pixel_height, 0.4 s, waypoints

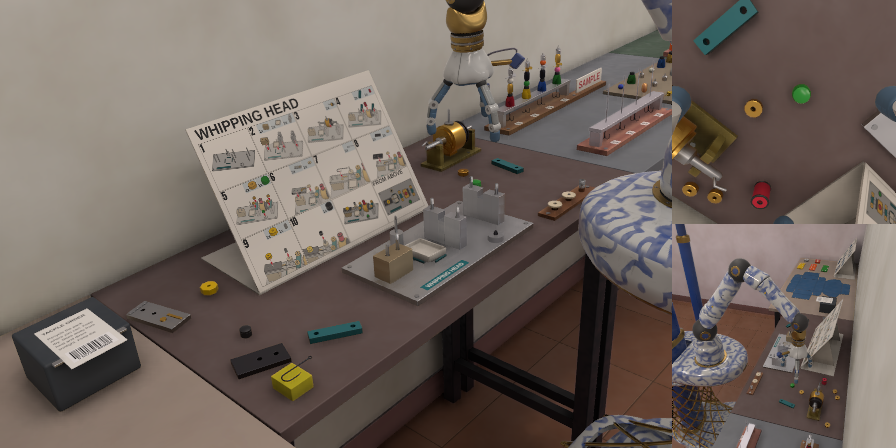R 219 455 1292, 4 100 4, -55 5 -83, 132, tips 0 -74 147, 64 37 147, -64 37 147. Base. Camera 581, -4 45 89, 100 9 0

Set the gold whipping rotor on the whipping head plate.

R454108110504528497501t500501500i501500500m499500500 B500500500
